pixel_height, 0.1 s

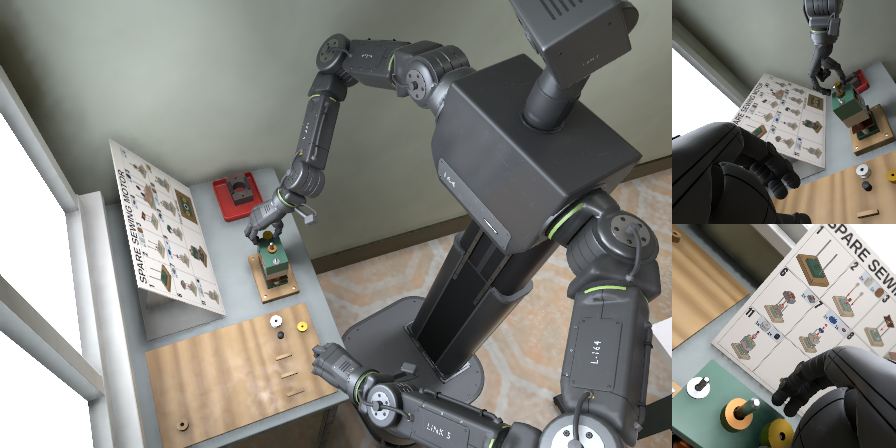R -88 1065 661, 0 100 0, -95 0 -32, 32, tips 12 17 104, 20 62 105, 5 62 105, -9 34 54, -18 33 48. L 61 963 319, -21 96 20, 69 29 -66, 19, tips 13 -23 105, 20 -55 106, 6 -55 105, -8 -34 55, -18 -33 50. Base. Camera 1220, 6 83 55, 100 -8 0

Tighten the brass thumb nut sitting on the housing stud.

R256240156500498500501t500500500i500500500m500500500r500500502l501500501 L328363256500500500501t500501500i500500500m500500500l500500500 B500500500
